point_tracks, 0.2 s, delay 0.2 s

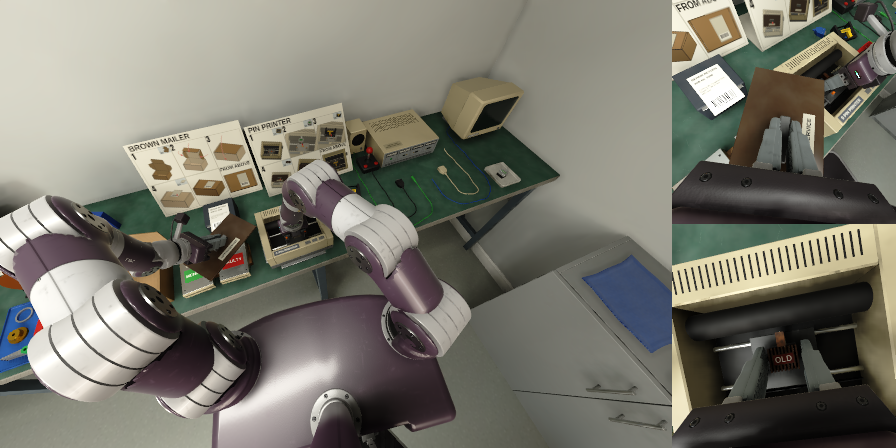R -161 23 933, -13 23 97, 93 -31 19, 44. L -370 52 764, 34 -13 93, 88 40 -26, 13. Base. Camera 1734, 0 -52 -85
0: (291.9, 221.8, 0.817)
1: (285.4, 231.7, 0.927)
2: (301.2, 226.4, 0.939)
10: (183.2, 248.2, 0.653)
11: (222.1, 241.6, 0.760)
12: (214.3, 237.2, 0.769)
base: (0.000, 0.000, 0.000)

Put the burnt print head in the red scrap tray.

0: (292.0, 222.1, 0.819)
1: (285.4, 231.9, 0.929)
2: (301.3, 226.6, 0.941)
10: (183.1, 248.2, 0.652)
11: (220.5, 240.7, 0.762)
12: (215.7, 238.0, 0.767)
